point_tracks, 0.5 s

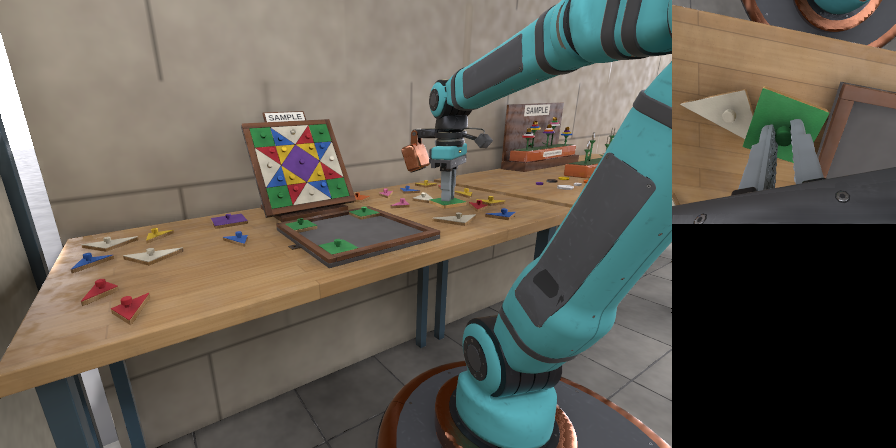R 275 -71 865, 5 95 30, -60 27 -75, 15. Camera 286, -4 -95 -29
0: (449.0, 144.3, 0.830)
1: (449.4, 192.6, 0.879)
2: (444.2, 195.6, 0.852)

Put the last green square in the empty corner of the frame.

0: (411.8, 156.5, 0.792)
1: (412.8, 206.5, 0.840)
2: (409.0, 209.8, 0.813)
